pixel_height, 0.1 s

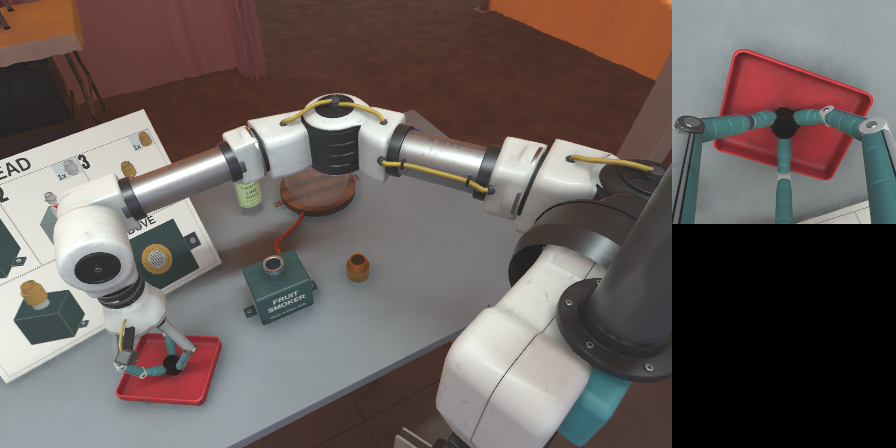R -304 654 331, 0 100 0, -96 0 28, 20, tips 0 -15 199, 14 9 199, -15 8 199. Base. Camera 688, -3 71 70, 100 4 0

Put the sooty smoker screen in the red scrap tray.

R170362030500500500501t500499500i501500500m499500500 B500500500
